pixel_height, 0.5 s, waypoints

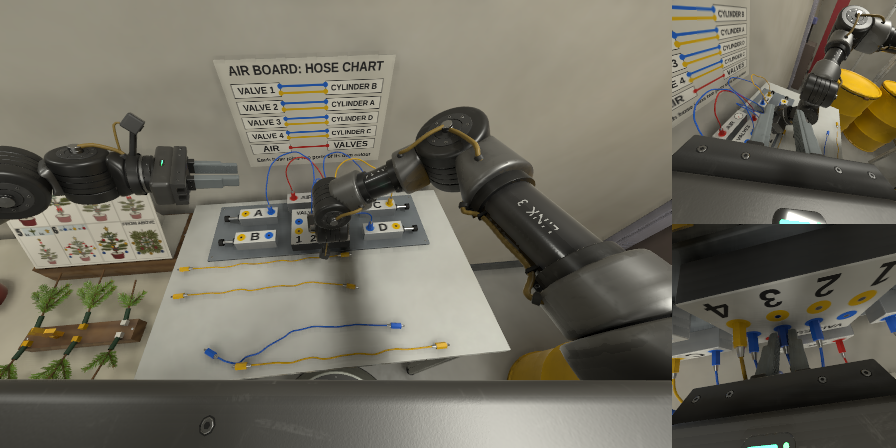R -30 579 467, -10 71 70, -99 0 -13, 14. L -203 306 355, 90 28 32, 34 -1 -94, 28. Base. Head 0 53. Camera 649, 0 80 61, 100 0 0

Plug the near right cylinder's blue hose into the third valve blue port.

R325216071499500500511 L231173343 B500500500
